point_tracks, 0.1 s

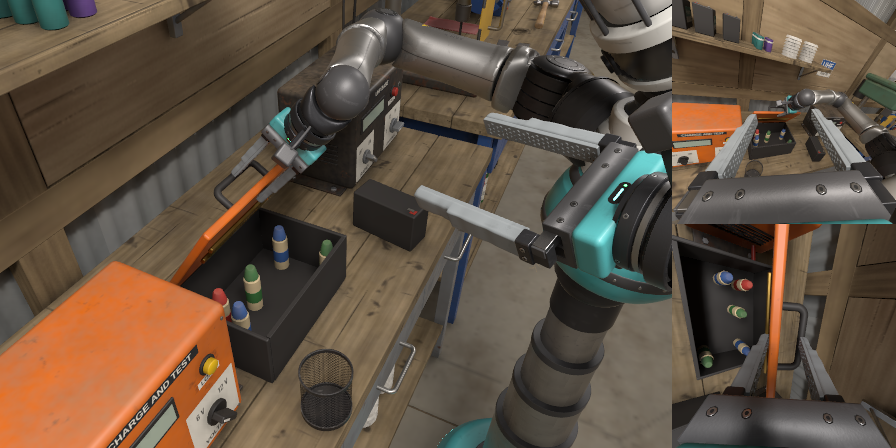R -131 -66 852, -61 45 65, -68 -72 -14, 44. L 106 -50 444, -62 -34 71, 68 -69 26, 80. Camera 779, 0 -77 -63
0: (294.4, 138.3, 0.774)
1: (265.5, 195.8, 0.856)
2: (236.4, 165.7, 0.847)
10: (609.6, 209.3, 0.359)
11: (502.3, 121.8, 0.457)
12: (426.7, 203.3, 0.431)

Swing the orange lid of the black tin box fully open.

0: (270.9, 120.2, 0.775)
1: (243.1, 178.4, 0.857)
2: (214.3, 147.9, 0.847)
10: (608.4, 209.7, 0.360)
11: (501.5, 122.2, 0.457)
12: (425.9, 203.7, 0.432)
